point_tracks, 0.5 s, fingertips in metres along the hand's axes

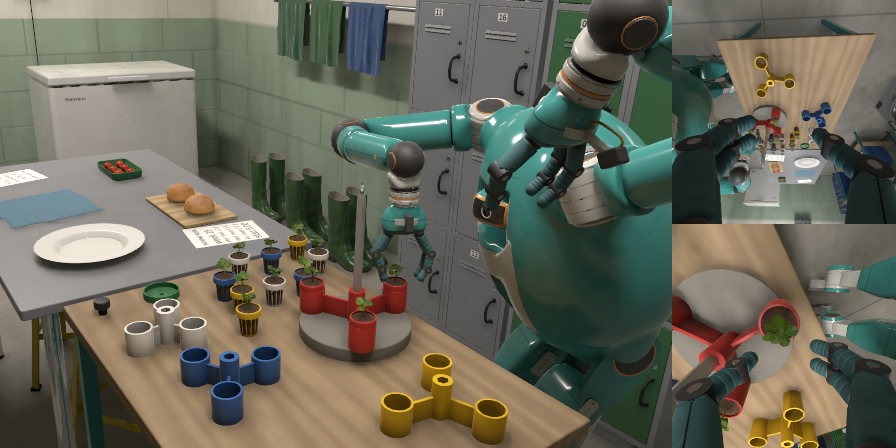R 134 100 1316, 0 96 28, 99 -4 16, 57, tips 0 -38 146, 12 36 147, -12 37 147. L 219 -35 778, -26 70 66, -85 15 -50, 61, tips 0 40 146, 12 -38 147, -12 -39 147. Base. Camera 675, 3 -94 -35
0: (402.9, 215.5, 1.282)
1: (382.4, 273.4, 1.309)
2: (419.2, 271.3, 1.322)
3 thumb: (0.000, -0.038, 0.146)
4 index: (0.012, 0.036, 0.147)
5 middle: (-0.012, 0.037, 0.147)
10: (566.9, 112.8, 0.699)
11: (492.5, 198.8, 0.758)
12: (540.6, 189.9, 0.799)
13 thumb: (0.000, 0.040, 0.146)
14 index: (0.012, -0.038, 0.147)
15 middle: (-0.012, -0.039, 0.147)
base: (0.000, 0.000, 0.000)

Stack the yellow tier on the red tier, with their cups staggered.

0: (422.5, 229.5, 1.200)
1: (401.7, 294.3, 1.201)
2: (443.2, 293.6, 1.207)
4 index: (0.012, 0.037, 0.147)
5 middle: (-0.012, 0.036, 0.147)
10: (569.4, 113.8, 0.699)
11: (494.9, 199.8, 0.758)
12: (543.3, 190.6, 0.799)
13 thumb: (0.000, 0.041, 0.146)
14 index: (0.012, -0.039, 0.147)
15 middle: (-0.012, -0.040, 0.147)
